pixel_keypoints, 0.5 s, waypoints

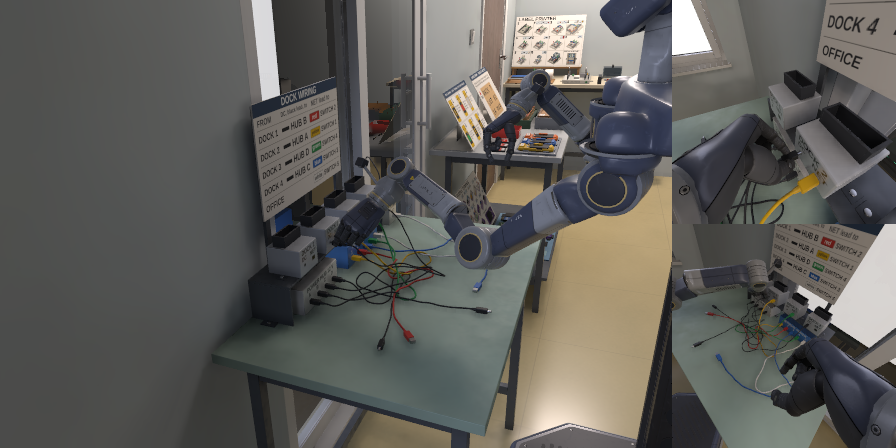R 460 -186 1543, 5 100 1, -100 5 3, 15, tips 15 26 124, 16 68 125, 7 44 74, -10 41 66, -21 39 60. L 9 44 1406, -43 67 60, 54 -35 77, 0, tips 16 -37 124, 16 -58 125, 7 -45 63, -10 -43 55, -22 -42 51. Base. Camera 714, -6 -92 -38

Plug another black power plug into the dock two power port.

R659336500668399500653400500t500500500i500501501m500500500r500500500l500500499 L523475503504521503500525503t504463480i508538477m500500500r500500501l501501500 B500500500
